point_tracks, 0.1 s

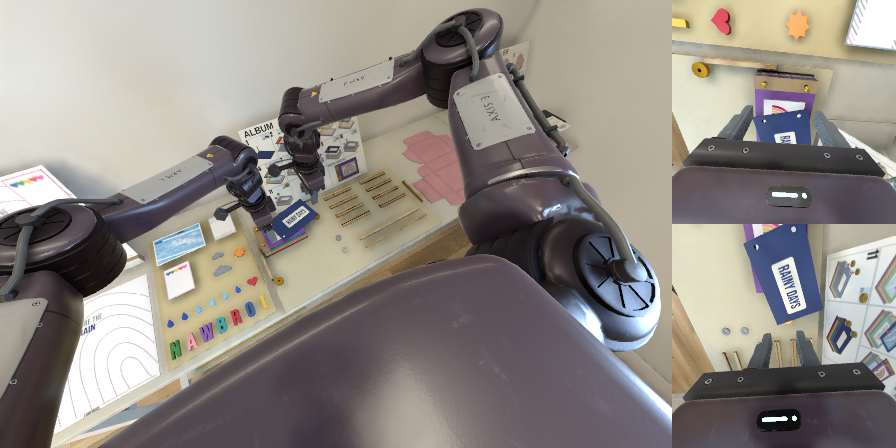R -78 -89 702, -1 52 85, -50 -74 45, 35. L -217 9 706, 0 52 85, -51 -73 45, 88. Base. Head -31 58. Camera 700, 0 -53 -85
0: (306.3, 166.3, 0.599)
1: (314.2, 200.7, 0.689)
2: (306.4, 188.8, 0.714)
10: (254.5, 202.9, 0.604)
11: (260.2, 213.6, 0.730)
12: (272.8, 238.9, 0.681)
base: (0.000, 0.000, 0.000)
head: (-0.537, 1.012)

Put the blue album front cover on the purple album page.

0: (306.4, 166.2, 0.600)
1: (314.4, 200.7, 0.689)
2: (306.5, 188.8, 0.714)
10: (254.7, 202.8, 0.604)
11: (260.6, 213.3, 0.731)
12: (272.6, 238.9, 0.681)
